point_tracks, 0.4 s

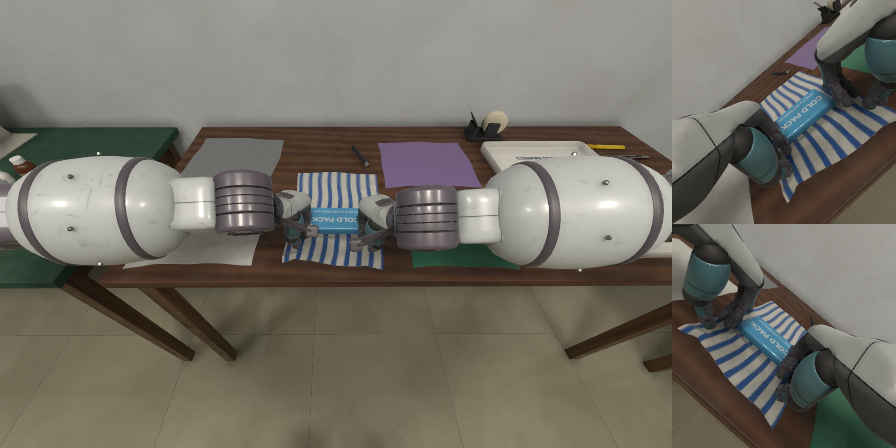R 80 39 601, -1 60 80, -21 -78 59, 11, tips 20 42 153, 30 74 154, 6 73 154. L -88 31 609, -1 64 77, -21 75 -63, 11, tips 21 -42 153, 30 -74 155, 6 -73 154. Base. Head 0 49. Camera 1322, 0 -66 -75
0: (375.9, 205.9, 0.506)
1: (371.0, 245.1, 0.592)
2: (367.2, 234.2, 0.611)
3: (0.020, 0.042, 0.153)
4: (0.030, 0.074, 0.154)
5: (0.006, 0.073, 0.154)
10: (291.7, 199.9, 0.517)
11: (295.9, 241.3, 0.599)
12: (299.8, 231.1, 0.619)
13: (0.021, -0.042, 0.153)
14: (0.030, -0.074, 0.155)
15: (0.006, -0.073, 0.154)
base: (0.000, 0.000, 0.000)
head: (0.003, 0.849)

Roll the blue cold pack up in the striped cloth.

0: (375.6, 207.9, 0.508)
1: (371.5, 249.2, 0.590)
2: (366.4, 234.6, 0.616)
3: (0.021, 0.036, 0.153)
4: (0.030, 0.080, 0.154)
5: (0.006, 0.080, 0.154)
10: (291.8, 201.7, 0.521)
11: (295.3, 244.1, 0.600)
12: (300.4, 230.8, 0.625)
13: (0.021, -0.037, 0.153)
14: (0.030, -0.080, 0.155)
15: (0.006, -0.080, 0.155)
head: (0.004, 0.848)
